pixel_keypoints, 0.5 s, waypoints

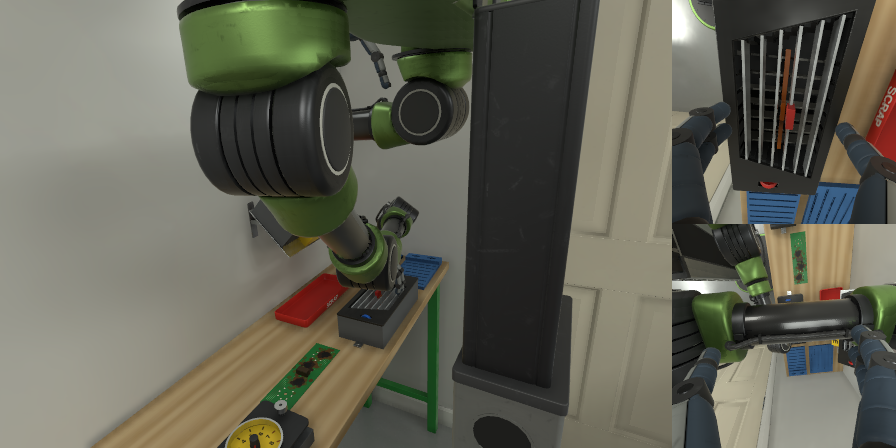R 37 -296 771, 8 95 30, -84 -10 53, 126, tips 0 -75 146, 12 74 147, -12 74 147. L 130 179 1083, 7 95 31, -86 -9 49, 106, tips 0 62 146, 12 -61 147, -12 -61 146. Base. Camera 1471, -7 -95 -31

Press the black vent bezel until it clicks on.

R513197500 L541541505522589507564602503t500500500i500500500m500500501 B500500500
